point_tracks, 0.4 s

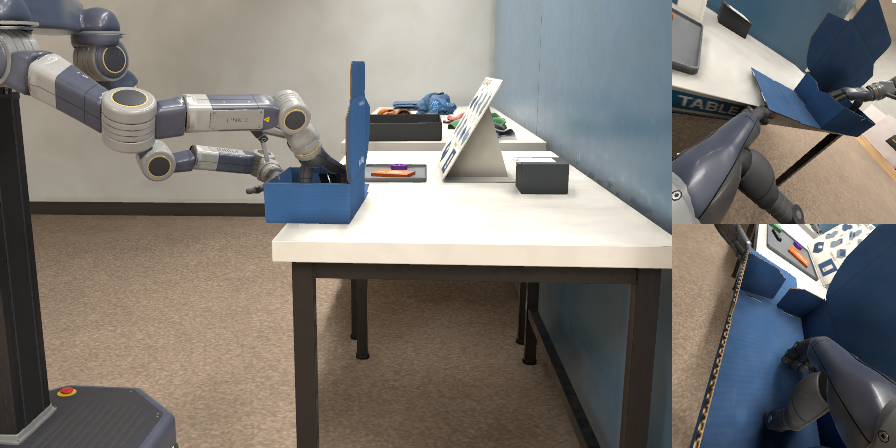R -36 -35 1549, 2 98 22, 53 -19 82, 72, tips 15 3 124, 21 90 126, 4 89 125, -13 91 121, -28 91 108. L -148 -75 1884, -22 50 -84, -97 -4 23, 96, tips 15 36 106, 21 -130 107, 4 -129 109, -13 -131 104, -30 -124 85. Base. Camera 1090, -1 -98 -21
0: (316.4, 149.5, 1.523)
1: (305.4, 210.3, 1.511)
2: (329.6, 202.7, 1.587)
3: (0.015, 0.003, 0.124)
4: (0.021, 0.090, 0.126)
5: (0.004, 0.089, 0.125)
6: (-0.013, 0.091, 0.121)
7: (-0.028, 0.091, 0.108)
10: (290.0, 172.7, 1.984)
11: (255.8, 192.8, 1.897)
12: (299.0, 194.2, 1.870)
13: (0.015, 0.036, 0.106)
14: (0.021, -0.130, 0.107)
15: (0.004, -0.129, 0.109)
16: (-0.013, -0.131, 0.104)
17: (-0.030, -0.124, 0.085)
base: (0.000, 0.000, 0.000)

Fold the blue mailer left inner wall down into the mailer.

0: (316.2, 156.0, 1.525)
1: (306.7, 216.0, 1.518)
2: (327.0, 209.8, 1.582)
3: (0.015, 0.007, 0.124)
4: (0.021, 0.088, 0.125)
5: (0.004, 0.089, 0.126)
7: (-0.028, 0.092, 0.108)
10: (296.1, 154.0, 1.971)
11: (259.6, 179.5, 1.905)
12: (300.3, 179.7, 1.862)
13: (0.015, 0.036, 0.107)
15: (0.004, -0.131, 0.108)
16: (-0.012, -0.131, 0.104)
17: (-0.031, -0.125, 0.083)
